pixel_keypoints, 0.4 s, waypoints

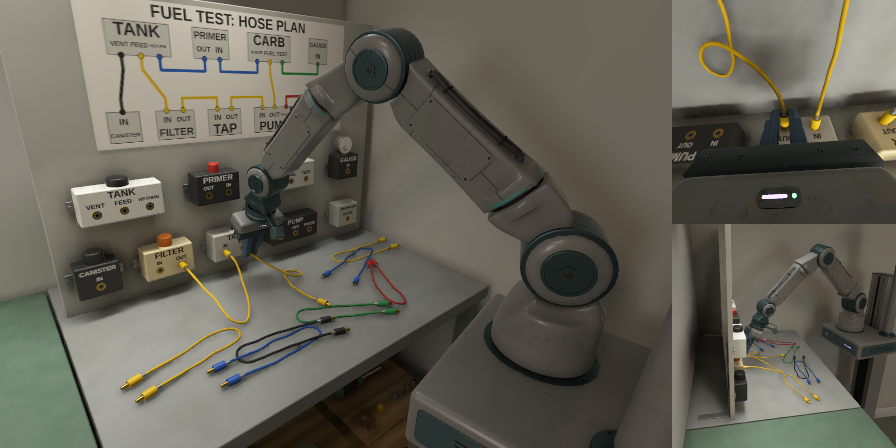R -211 64 971, -31 72 62, -76 21 -62, 12. Camera 509, 4 -93 -37

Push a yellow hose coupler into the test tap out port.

R421482509414533505408536513
